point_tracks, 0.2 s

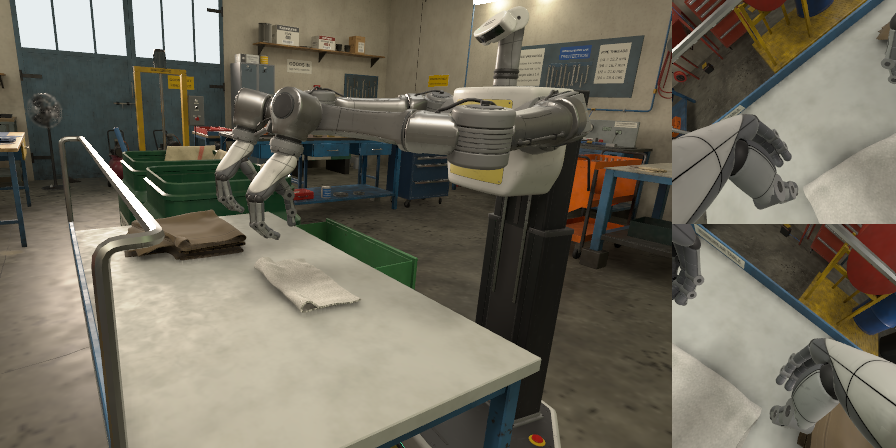R -220 -54 1093, 28 85 44, -80 46 -38, 30, tips 15 27 134, 25 74 136, 7 74 136, -11 75 131. L -114 3 907, 28 85 44, 80 -47 38, 30, tips 15 -28 135, 24 -73 135, 7 -73 135, -11 -75 132. Base. Camera 1236, 4 -96 -26
0: (227.2, 156.9, 1.041)
1: (254.9, 196.9, 1.103)
2: (237.1, 205.9, 1.084)
3: (0.015, 0.027, 0.134)
4: (0.025, 0.074, 0.136)
5: (0.007, 0.074, 0.136)
6: (-0.011, 0.075, 0.131)
10: (258.2, 171.7, 0.853)
11: (289.4, 218.8, 0.916)
12: (269.0, 230.1, 0.897)
13: (0.015, -0.028, 0.135)
14: (0.024, -0.073, 0.135)
15: (0.007, -0.073, 0.135)
16: (-0.011, -0.075, 0.132)
base: (0.000, 0.000, 0.000)

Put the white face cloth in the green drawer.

0: (228.1, 156.1, 1.042)
1: (255.7, 196.2, 1.104)
2: (237.9, 205.1, 1.084)
3: (0.014, 0.027, 0.134)
5: (0.007, 0.075, 0.135)
6: (-0.011, 0.074, 0.131)
10: (259.4, 170.7, 0.854)
11: (290.3, 217.9, 0.917)
12: (270.1, 229.1, 0.898)
13: (0.015, -0.028, 0.134)
14: (0.025, -0.073, 0.135)
base: (-0.030, -0.001, -0.024)
